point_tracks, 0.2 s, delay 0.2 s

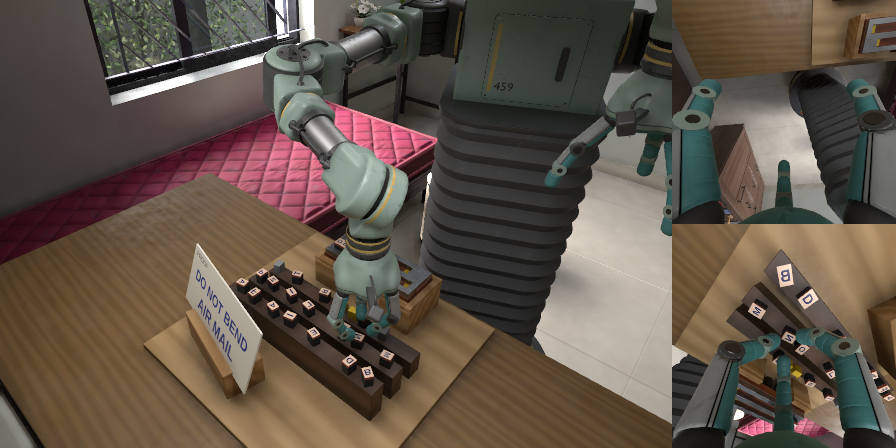R 42 153 724, 0 81 58, -90 -26 36, 25, tips 0 -13 147, 21 12 147, -21 12 147. L 366 -46 612, 0 81 58, -95 -18 24, 142, tips 0 82 147, 71 -41 147, -71 -41 147. Base. Camera 659, 0 -82 -58
0: (365.8, 263.2, 0.654)
1: (376.3, 328.8, 0.716)
2: (349.0, 318.7, 0.732)
3: (0.000, -0.013, 0.147)
4: (0.021, 0.012, 0.147)
5: (-0.021, 0.012, 0.147)
10: (657.6, 96.5, 0.543)
11: (553.3, 177.4, 0.632)
12: (692.2, 197.3, 0.593)
13: (0.000, 0.082, 0.147)
14: (0.071, -0.041, 0.147)
15: (-0.071, -0.041, 0.147)
base: (0.000, 0.000, 0.000)

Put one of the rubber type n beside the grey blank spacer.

0: (365.8, 265.8, 0.657)
1: (376.3, 331.3, 0.718)
2: (348.8, 321.1, 0.734)
3: (0.000, -0.014, 0.147)
10: (657.4, 96.4, 0.543)
11: (553.2, 177.4, 0.632)
12: (692.1, 197.2, 0.593)
